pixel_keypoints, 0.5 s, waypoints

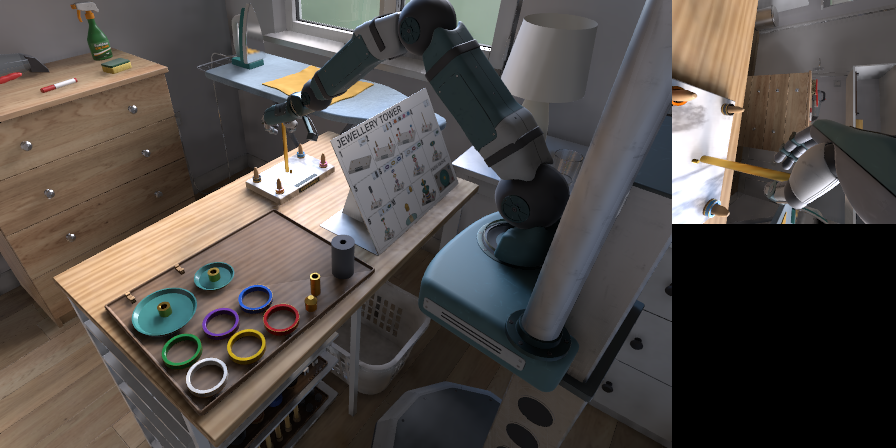R -153 -273 1246, 3 14 99, -100 -8 4, 28, tips 15 25 125, 24 68 125, 7 68 125. Base. Camera 1534, 0 -79 -61

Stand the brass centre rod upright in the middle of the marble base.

R443342488454344490438344487t500500500i500500500m500500500 B500500500
